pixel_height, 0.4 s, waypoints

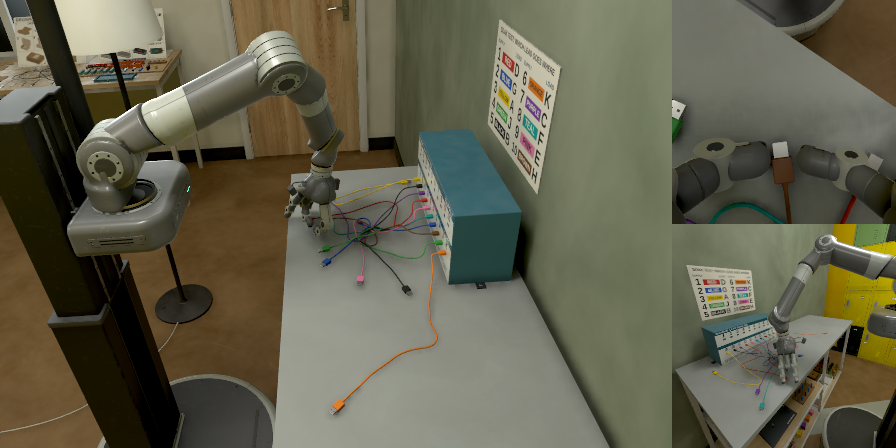R -114 871 1289, -20 98 -9, -52 -3 85, 18, tips 0 -22 158, 30 104 172, 0 19 160, -30 104 171. Base. Camera 893, -3 55 83, 100 5 0

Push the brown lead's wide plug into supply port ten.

R320221031497500503493t500503499i500519486m500494497r500518487 B500500500
